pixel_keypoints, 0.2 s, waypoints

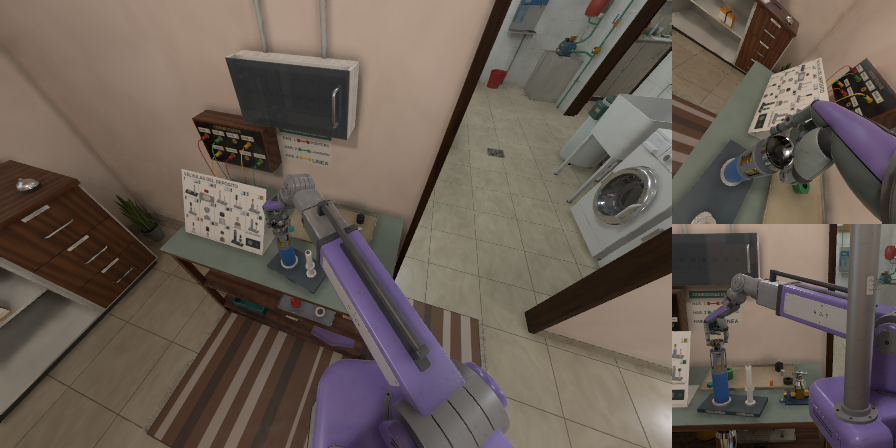R -201 -2 793, 0 66 76, -86 -39 34, 18, tips -6 21 123, 36 69 123, 6 39 89, -9 33 82, -18 33 73. Base. Head 4 49. Camera 863, 0 -66 -76

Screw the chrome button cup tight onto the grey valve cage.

R434459500444500503439496497t505503500i496496500m500500500r500500500l500500499 B500500500
